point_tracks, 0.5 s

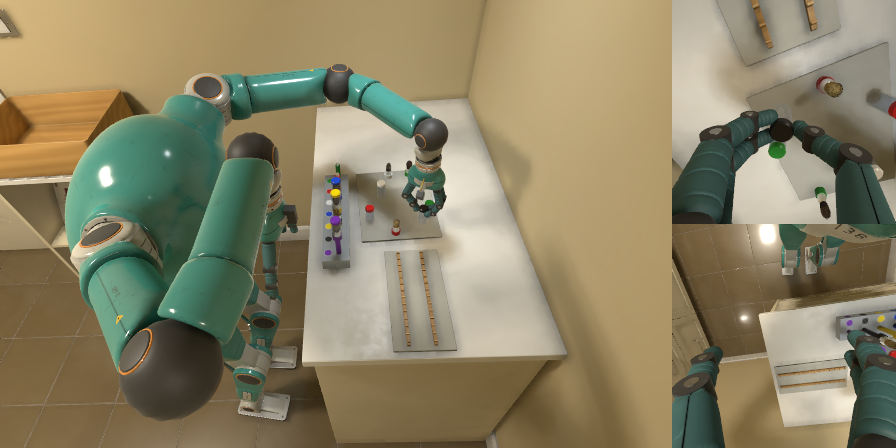R -102 61 748, 7 66 75, 10 -75 65, 126, tips 0 -75 146, 12 74 147, -12 74 147. L 228 -41 1057, 8 66 75, -92 -24 31, 14, tips 0 16 144, 12 -14 146, -12 -16 146. Base. Camera 1670, -7 -66 -75
0: (267.3, 211.6, 0.659)
1: (272.1, 289.3, 0.700)
2: (286.9, 226.0, 0.796)
3: (0.000, -0.075, 0.146)
4: (0.012, 0.074, 0.147)
5: (-0.012, 0.074, 0.147)
10: (425.8, 173.1, 0.967)
11: (415.5, 205.8, 1.063)
12: (428.3, 208.8, 1.052)
13: (0.000, 0.016, 0.144)
14: (0.012, -0.014, 0.146)
15: (-0.012, -0.016, 0.146)
base: (0.000, 0.000, 0.000)

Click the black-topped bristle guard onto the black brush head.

0: (267.3, 211.6, 0.658)
1: (272.1, 289.3, 0.700)
2: (286.9, 226.0, 0.796)
10: (380.7, 147.1, 0.884)
11: (377.7, 186.1, 0.977)
12: (385.8, 187.8, 0.970)
13: (0.000, -0.007, 0.133)
14: (0.012, 0.004, 0.138)
15: (-0.012, 0.003, 0.139)
